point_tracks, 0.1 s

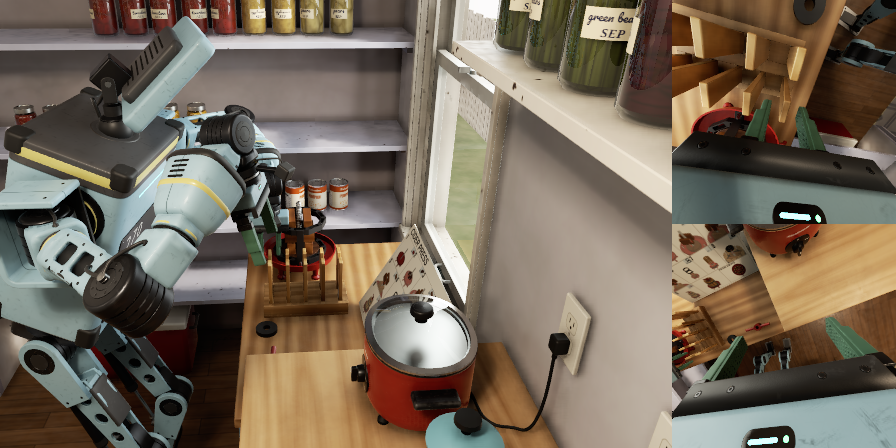R -130 33 1056, 25 87 43, -7 46 -89, 110. L -190 77 1663, -2 89 45, -99 3 -10, 35. Base. Camera 1004, 1 -89 -46
0: (243.4, 181.8, 1.005)
1: (270.2, 224.5, 1.114)
2: (257.1, 258.9, 0.998)
10: (267.6, 212.1, 1.609)
11: (259.4, 249.8, 1.661)
12: (278.7, 249.2, 1.666)
base: (0.000, 0.000, 0.000)

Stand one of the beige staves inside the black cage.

0: (243.2, 181.7, 1.005)
1: (270.1, 224.4, 1.114)
2: (257.0, 258.8, 0.998)
10: (267.7, 214.8, 1.613)
11: (259.6, 252.4, 1.664)
12: (278.9, 251.7, 1.670)
